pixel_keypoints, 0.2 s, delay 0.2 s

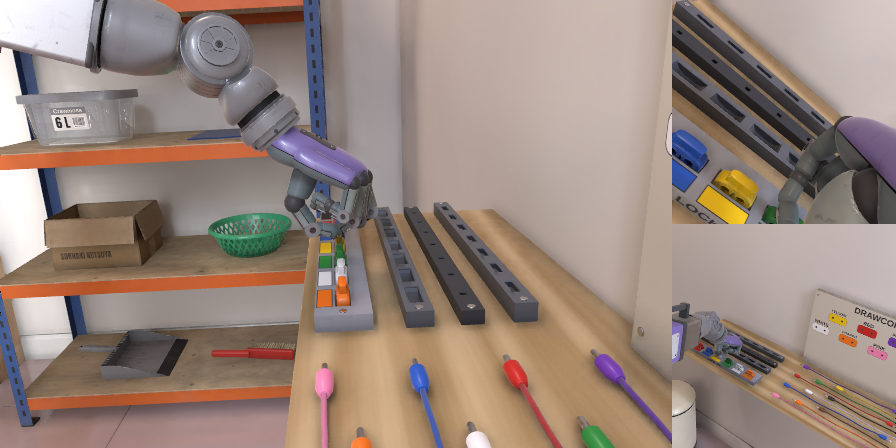R 2 21 580, 5 96 28, 100 -5 -1, 0, tips 16 42 102, 20 51 101, 7 33 70, -8 29 64, -17 30 57. Base. Camera 212, -5 -96 -28

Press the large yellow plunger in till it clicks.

R495361556492517553509516553t502507497i501495496m500500500r500500499l500501500
